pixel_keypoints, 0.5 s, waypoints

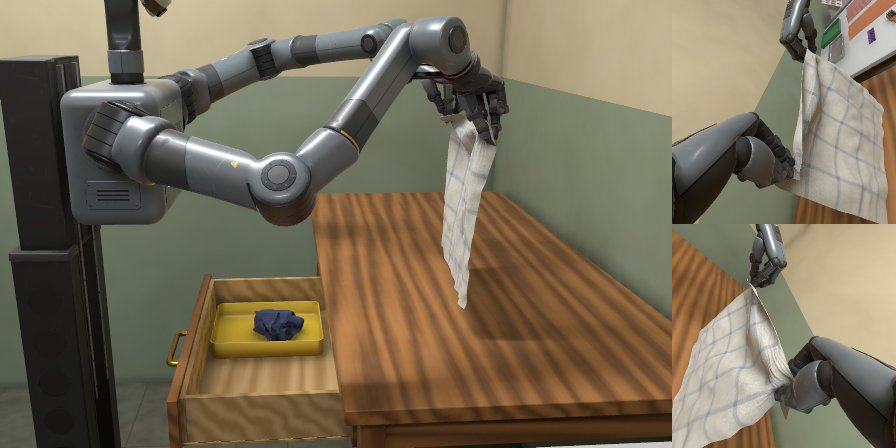R 277 -167 1213, 33 90 29, 54 -44 72, 0, tips 15 39 123, 24 49 125, 6 46 124, -14 43 56. L 254 -247 1482, 34 89 30, -66 0 75, 0, tips 15 -38 124, 24 -48 124, 6 -48 125, -14 -43 56. Base. Camera 1376, 1 -96 -29

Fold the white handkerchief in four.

R632268500t505531484i498482491m500486491r500500500 L596256500t506466483i499516492m500515491r500500500 B500500500
